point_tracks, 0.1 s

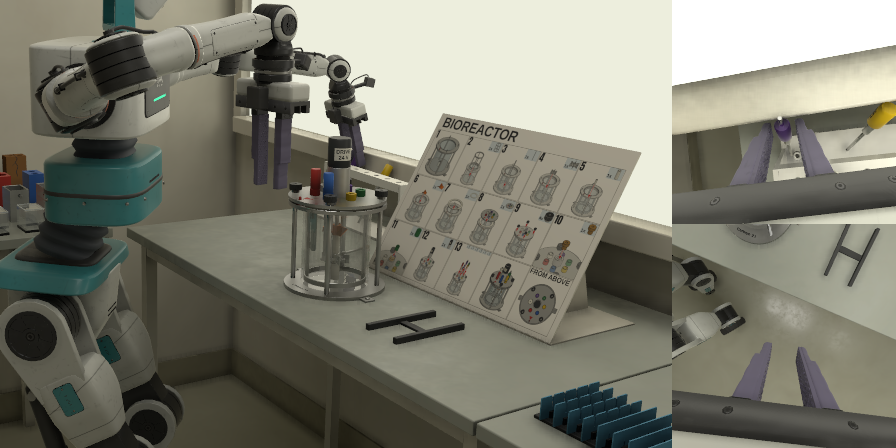R -111 -75 1642, -4 97 24, 75 19 -64, 36. L 53 -172 2606, 20 88 43, 56 26 -79, 34. Base. Camera 607, 4 -97 -24
0: (271.1, 107.5, 1.614)
1: (257.8, 175.9, 1.660)
2: (281.2, 181.1, 1.624)
10: (346.2, 117.4, 2.555)
11: (360.7, 161.0, 2.585)
12: (349.2, 156.9, 2.627)
base: (0.000, 0.000, 0.000)

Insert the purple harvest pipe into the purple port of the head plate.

0: (271.0, 107.6, 1.614)
1: (257.7, 176.1, 1.660)
2: (281.1, 181.3, 1.624)
10: (345.9, 118.7, 2.555)
11: (360.5, 162.3, 2.585)
12: (349.0, 158.1, 2.628)
